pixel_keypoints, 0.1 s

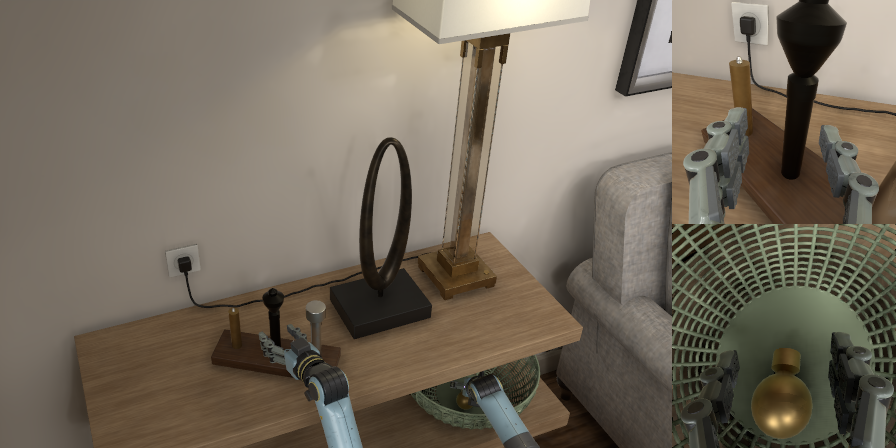R 375 465 2157, -4 18 98, 98 18 1, 72. L -136 257 1753, -53 -35 77, 84 -33 43, 58. Camera 2100, 1 -82 -58

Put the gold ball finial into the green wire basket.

R643742493617726494647745495 L456721473448670475418690477
